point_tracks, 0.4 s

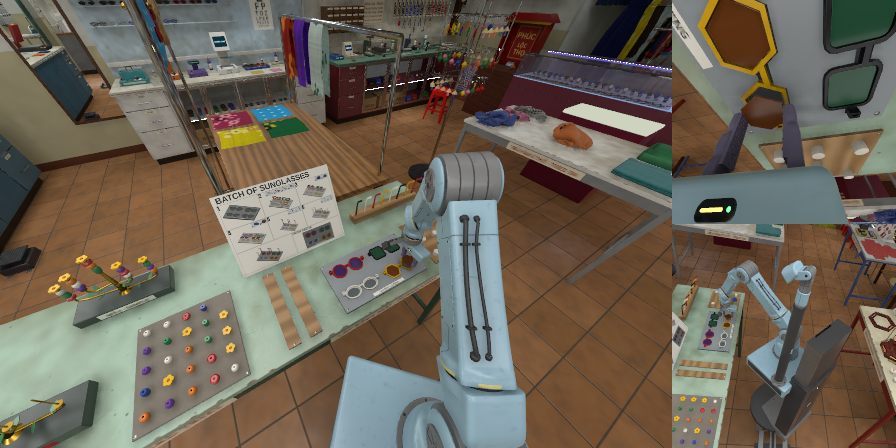R 256 113 830, 0 69 72, -49 -63 61, 42. Base. Head 15 46. Camera 713, 0 -70 -72
0: (412.2, 232.0, 0.744)
1: (409.9, 259.7, 0.812)
2: (398.5, 247.7, 0.849)
base: (0.000, 0.000, 0.000)
head: (0.258, 0.802)

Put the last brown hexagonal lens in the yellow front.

0: (411.1, 234.0, 0.754)
1: (408.6, 260.9, 0.822)
2: (398.2, 249.9, 0.858)
head: (0.256, 0.802)
